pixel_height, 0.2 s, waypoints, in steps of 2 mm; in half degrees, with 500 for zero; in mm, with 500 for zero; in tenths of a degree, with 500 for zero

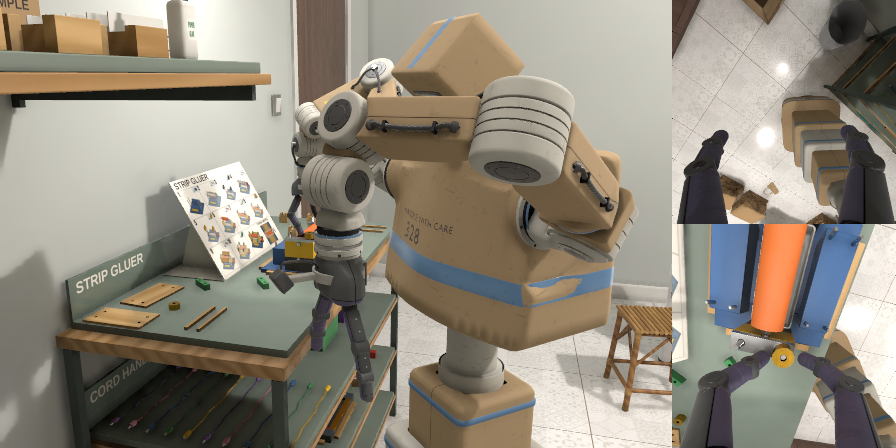R -75 406 1567, 0 100 0, 99 0 -11, 32, tips 0 -25 146, 0 24 146. L 1 359 700, 0 100 0, -42 0 91, 126, tips 0 75 146, 0 -74 147. Base. Camera 1354, 0 24 97, 100 1 0

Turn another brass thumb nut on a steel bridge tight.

R309229474500442500501t500500500i500500500 L339362498 B500500500
